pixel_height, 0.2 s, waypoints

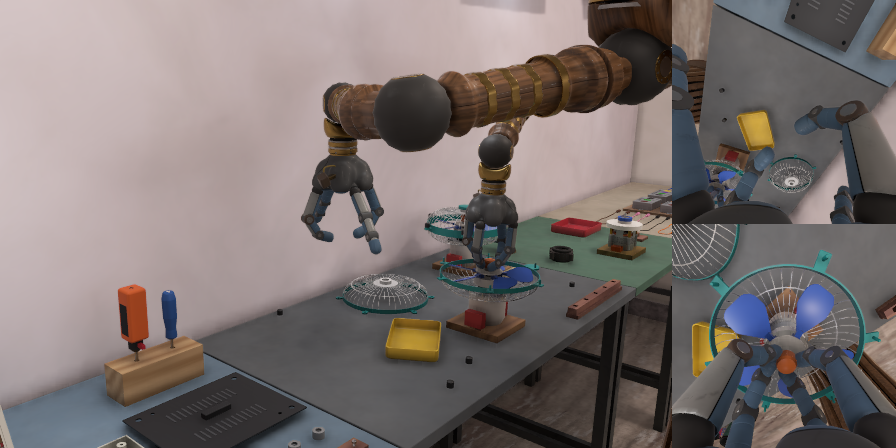R 382 481 1559, -1 100 1, 78 1 -62, 13, tips 0 -17 177, 17 16 175, -14 15 176, -11 -12 174. L 16 355 1323, 1 100 0, -91 1 -42, 46, tips 0 33 163, 146 0 157, 0 -33 163, -144 0 160. Base. Camera 653, 0 24 97, 100 0 0

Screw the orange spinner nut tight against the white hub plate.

R489261175500454499487t497522485i472468480m530474481r519528485 L343238298500500500501t500500500i500500500m500500500r497500497 B500500500
